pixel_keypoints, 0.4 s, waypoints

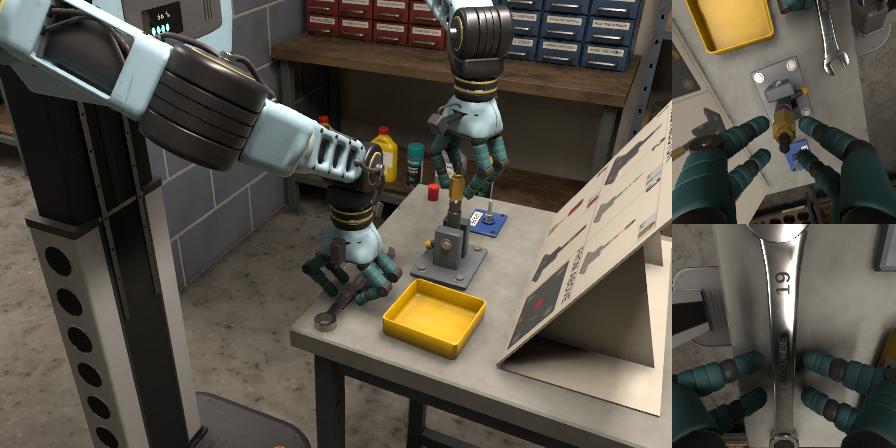R 24 110 956, 1 86 51, 89 22 -40, 29, tips 19 -22 109, 19 23 109, -19 23 109, -19 -23 109. L 194 -65 956, 1 86 51, -67 -37 64, 27, tips 19 21 131, 19 -22 131, -19 -21 131, -19 21 131. Base. Camera 575, -1 -86 -51

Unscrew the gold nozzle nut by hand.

R515506500499600501530615499t500499500i500501500m500501499r500500500 L635321500621431492633438508t500493500i500508500m500508500r500493500 B500500500
